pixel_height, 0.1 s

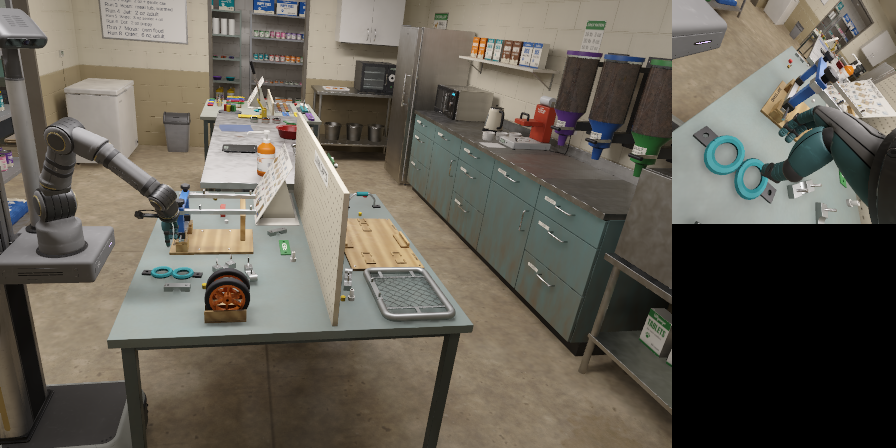R -494 701 1448, 0 100 0, -7 0 100, 44, tips 13 11 104, 18 68 105, 3 68 105. Base. Camera 831, 3 38 92, 100 -8 0

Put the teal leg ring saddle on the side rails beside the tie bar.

R170253077500500500499t500500500i500500500 B500500500
